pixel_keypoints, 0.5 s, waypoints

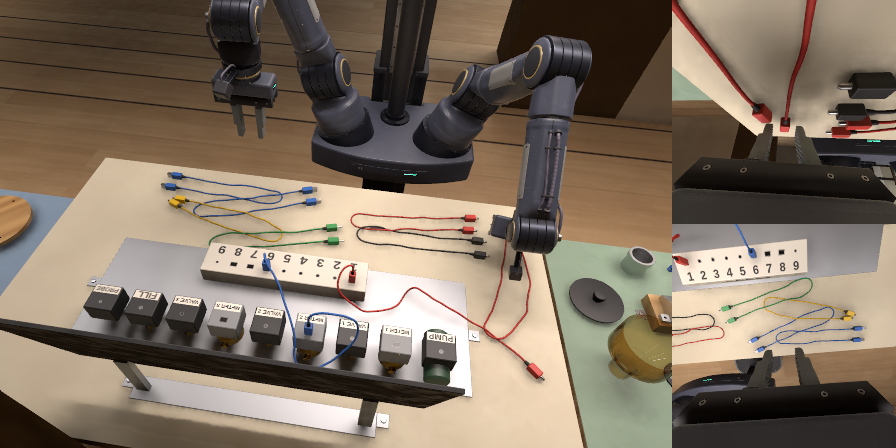R -172 -191 882, -3 66 75, -99 -13 7, 31. L 412 12 1030, 20 -3 98, -95 -25 18, 31. Base. Camera 797, 3 -66 -75

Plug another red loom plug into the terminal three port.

R407279500 L681513505666507502674510508 B500500500
